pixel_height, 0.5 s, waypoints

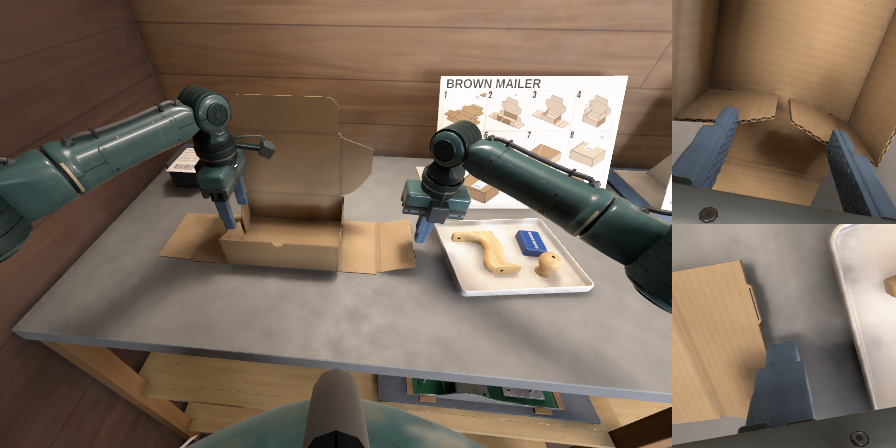R 174 433 429, -7 100 2, 99 7 -8, 0. L -205 393 462, 1 100 0, -7 0 -100, 66. Base. Head 0 43. Camera 476, 0 68 73, 100 0 0

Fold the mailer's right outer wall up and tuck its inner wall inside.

R418244012499500497501 L236213074499500500501 B500500500
